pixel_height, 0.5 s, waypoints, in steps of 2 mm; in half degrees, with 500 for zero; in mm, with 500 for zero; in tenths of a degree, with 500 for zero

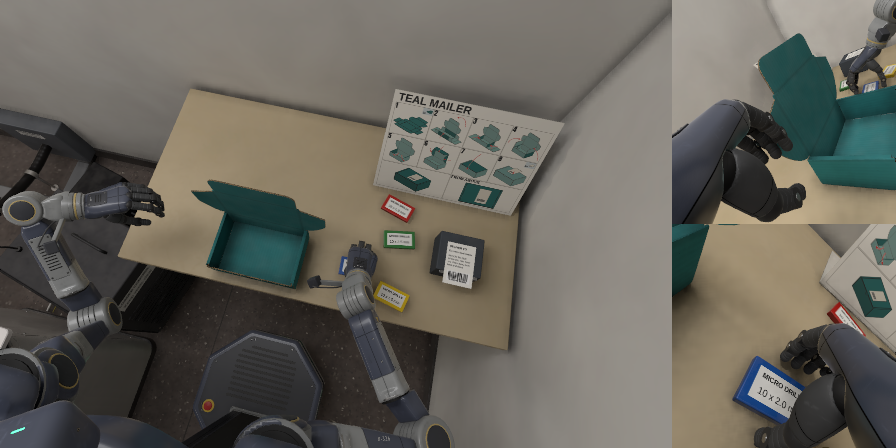R 54 1014 213, 0 100 2, 19 -2 98, 74, tips 15 2 125, 21 91 125, 4 91 125, -13 92 121, -27 92 108. L -442 841 298, 52 85 0, -81 49 -33, 35, tips 15 -21 124, 21 -72 125, 4 -72 125, -13 -73 122, -27 -75 109. Base. Camera 1883, 0 95 32, 100 0 0

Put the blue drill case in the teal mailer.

R352266431500500500501t500500500i500501500m500501500r500500500l500501500 L151216521500500500501t500500500i500500500m500501499r500501500l500501500 B500500500
